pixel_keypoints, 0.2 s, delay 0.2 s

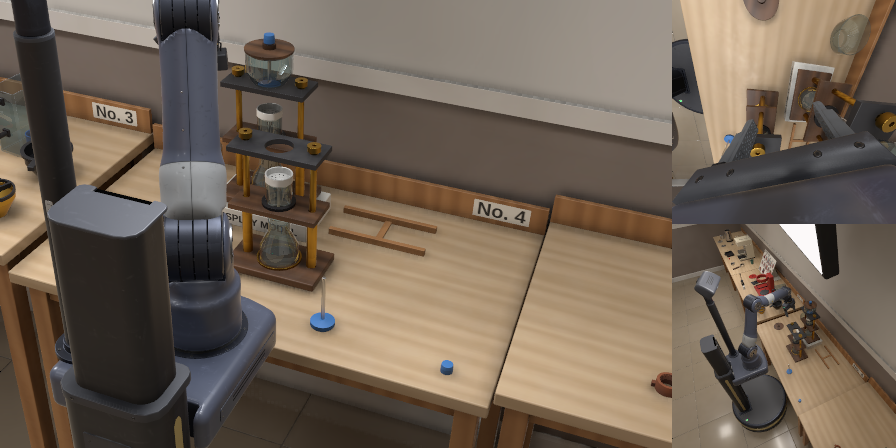R -258 -253 1819, 3 76 65, -7 -64 76, 83. Base. Camera 1878, 4 -84 -55

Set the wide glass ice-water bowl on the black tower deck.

R353252517385340526341306516 B500500500
